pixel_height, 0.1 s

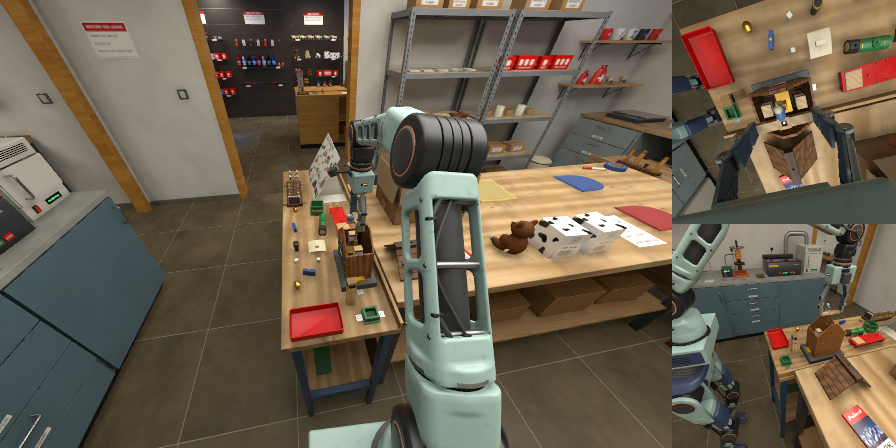R 71 472 629, 0 100 0, -18 0 98, 91. Base. Camera 739, 0 62 78, 100 0 0

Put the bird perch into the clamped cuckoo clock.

R356222246500500500491 B500500500
